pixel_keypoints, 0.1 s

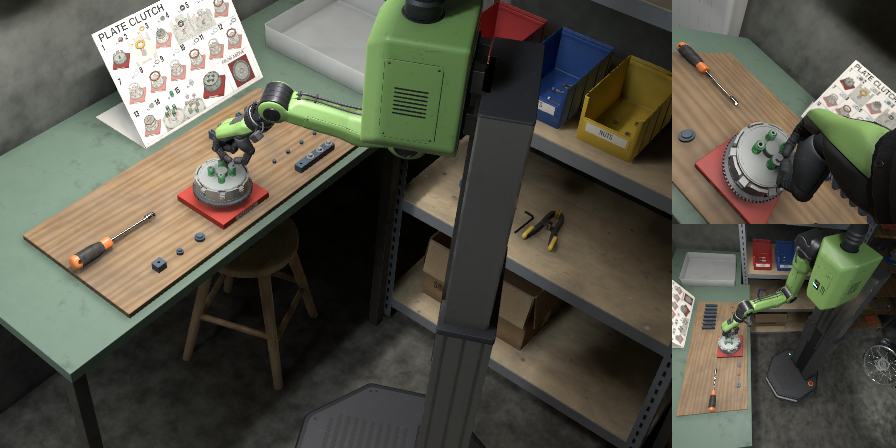R -232 -137 2096, -4 73 69, -90 -32 29, 0, tips 15 37 106, 19 54 108, 7 45 70, -10 41 62. Base. Camera 2317, 4 -73 -69

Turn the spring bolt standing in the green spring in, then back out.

R395346499402411499391406500t504496500i499506500m500500499r500500500 B500500500
